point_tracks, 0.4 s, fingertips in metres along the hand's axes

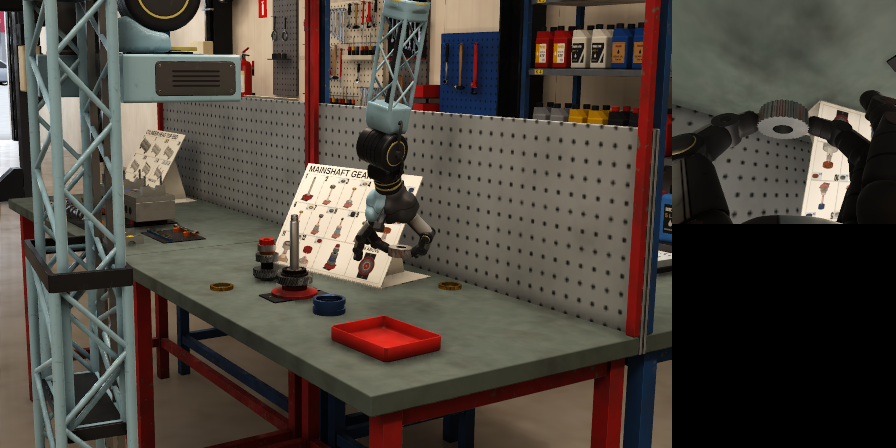R 146 60 2106, 18 79 59, -90 -11 42, 50, tips 0 -39 165, 30 94 176, 0 34 165, -30 95 176. Camera 544, 1 -99 -17
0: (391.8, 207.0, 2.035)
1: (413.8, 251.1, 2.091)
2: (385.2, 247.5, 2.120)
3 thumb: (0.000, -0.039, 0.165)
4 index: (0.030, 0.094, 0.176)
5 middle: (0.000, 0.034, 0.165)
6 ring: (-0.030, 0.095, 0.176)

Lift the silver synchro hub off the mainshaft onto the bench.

0: (390.7, 245.9, 2.049)
1: (409.4, 288.1, 2.109)
2: (387.1, 284.8, 2.132)
3 thumb: (0.000, -0.015, 0.156)
5 middle: (0.000, 0.002, 0.150)
6 ring: (-0.030, 0.094, 0.176)
